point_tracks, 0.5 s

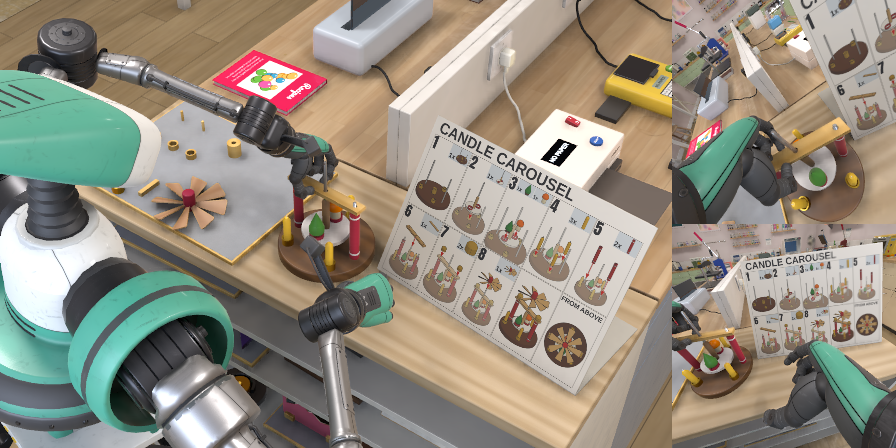R 26 111 1585, -27 13 95, 91 -29 30, 51, tips 15 1 124, 15 92 126, 6 44 74, -10 40 66, -21 39 60. L -35 -60 1761, 9 79 60, -63 51 -58, 10, tips 18 -29 107, 18 -63 109, 6 -45 63, -10 -43 56, -22 -42 51. Base. Camera 1277, -1 -74 -68
0: (374.4, 286.8, 1.471)
1: (331.0, 299.2, 1.575)
2: (371.5, 285.3, 1.596)
3: (0.015, 0.001, 0.124)
4: (0.015, 0.092, 0.126)
5: (0.006, 0.044, 0.074)
6: (-0.010, 0.040, 0.066)
7: (-0.021, 0.039, 0.060)
10: (308.3, 131.8, 1.689)
11: (309.9, 193.3, 1.752)
12: (320.8, 185.0, 1.770)
13: (0.018, -0.029, 0.107)
14: (0.018, -0.063, 0.109)
15: (0.006, -0.045, 0.063)
16: (-0.010, -0.043, 0.056)
17: (-0.022, -0.042, 0.051)
base: (0.000, 0.000, 0.000)

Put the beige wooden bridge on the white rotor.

0: (374.2, 286.8, 1.471)
1: (330.9, 299.2, 1.575)
2: (371.2, 285.3, 1.596)
5: (0.006, 0.044, 0.075)
6: (-0.010, 0.039, 0.066)
10: (308.0, 132.6, 1.690)
11: (311.5, 192.6, 1.757)
12: (318.8, 187.0, 1.768)
13: (0.018, -0.032, 0.106)
14: (0.018, -0.059, 0.107)
16: (-0.011, -0.042, 0.056)
